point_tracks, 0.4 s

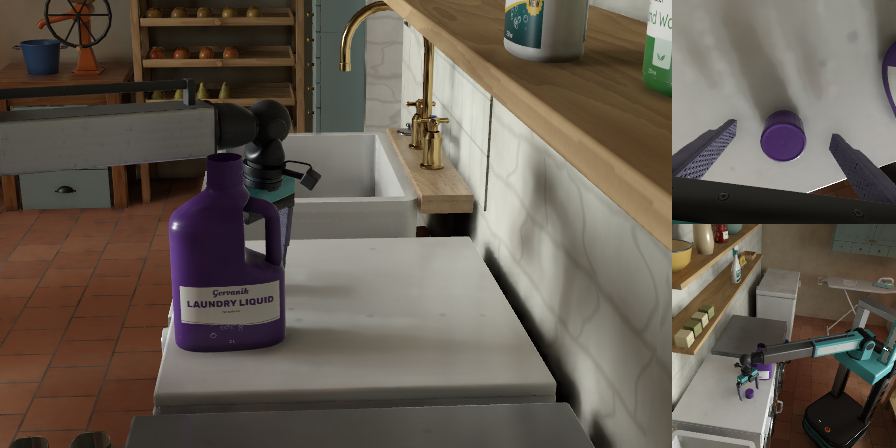R -137 86 1579, -11 92 38, -52 27 -81, 128. Camera 1473, 0 -95 -33
0: (259.6, 208.4, 1.533)
1: (278.9, 260.5, 1.639)
2: (226.9, 288.4, 1.519)

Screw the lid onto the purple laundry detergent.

0: (259.7, 214.0, 1.536)
1: (272.5, 269.2, 1.626)
2: (234.7, 289.9, 1.539)
